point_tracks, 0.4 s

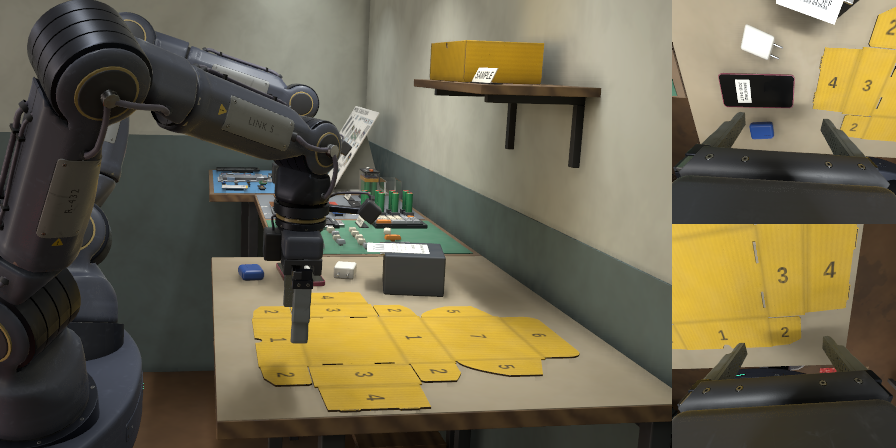R -53 117 1051, -7 96 27, 14 28 -95, 110. L -75 0 1507, -3 98 19, 14 19 -97, 110. Base. Camera 404, 3 -98 -19
0: (299.4, 224.7, 1.019)
1: (290.0, 295.4, 1.113)
2: (298.9, 334.0, 0.989)
10: (296.1, 158.7, 1.484)
11: (298.0, 230.0, 1.444)
12: (291.4, 216.6, 1.570)
base: (0.000, 0.000, 0.000)

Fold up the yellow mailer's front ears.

0: (296.9, 232.9, 1.004)
1: (289.3, 302.3, 1.101)
2: (298.0, 344.1, 0.978)
10: (296.0, 158.9, 1.484)
11: (298.0, 230.3, 1.444)
12: (291.3, 216.8, 1.570)
